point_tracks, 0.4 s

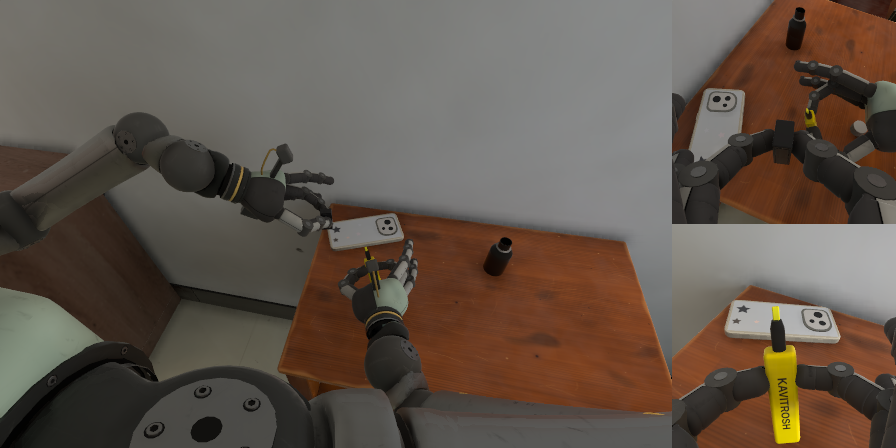R 69 79 710, -4 -48 87, 96 -27 -11, 14, tips 0 -18 128, 23 78 145, 0 14 130, -23 78 145. L -22 -14 655, 85 31 43, 9 72 -69, 6, tips 0 12 144, 23 -77 145, 0 -11 146, -23 -77 145. Camera 1408, -5 -65 -76
0: (379.8, 307.3, 0.605)
1: (362.3, 266.7, 0.712)
2: (379.6, 262.1, 0.708)
3: (0.000, -0.018, 0.128)
4: (0.023, 0.078, 0.145)
5: (0.000, 0.014, 0.130)
6: (-0.023, 0.078, 0.145)
10: (258.5, 191.6, 0.603)
11: (322.8, 220.6, 0.646)
12: (321.8, 210.1, 0.664)
13: (0.000, 0.012, 0.144)
14: (0.023, -0.077, 0.145)
15: (0.000, -0.011, 0.146)
16: (-0.023, -0.077, 0.145)

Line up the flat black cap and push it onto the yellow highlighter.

0: (341.4, 300.6, 0.662)
1: (332.8, 251.7, 0.751)
2: (342.7, 250.9, 0.751)
3: (0.000, -0.004, 0.120)
5: (0.000, -0.007, 0.116)
10: (269.6, 193.4, 0.627)
11: (331.1, 217.9, 0.674)
12: (329.7, 210.4, 0.688)
13: (0.000, -0.009, 0.132)
14: (0.023, -0.077, 0.146)
15: (0.000, 0.022, 0.124)
16: (-0.023, -0.077, 0.146)
